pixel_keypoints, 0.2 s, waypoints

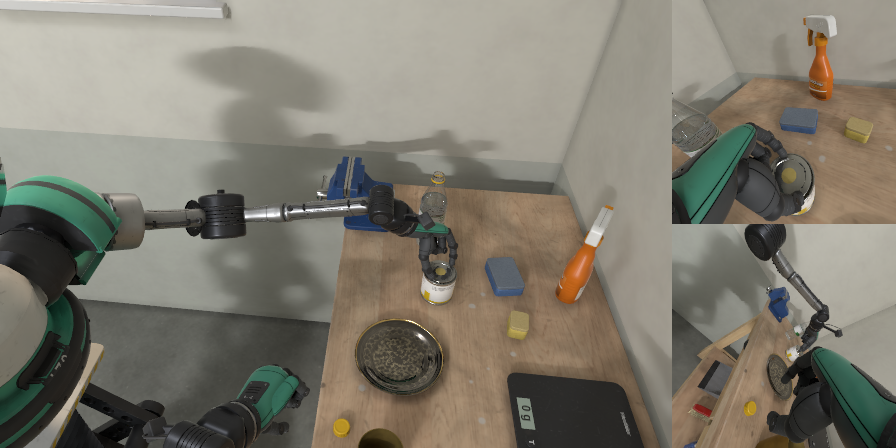R -76 286 775, 39 56 73, 19 -82 53, 26, tips 15 18 124, 15 75 126, 7 44 74, -10 40 66, -21 39 59. L 232 94 1089, 27 89 37, -78 42 -46, 34, tips 17 -13 124, 16 -79 125, 6 -45 62, -10 -43 56, -22 -42 51. Camera 888, 0 -74 -67

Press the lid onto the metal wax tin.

R414733501448795500456746503t500500500i500500500m500500500r500500500l500500499 L593498511596576514608564508t499492499i500508499m500500500r500500500l501501501
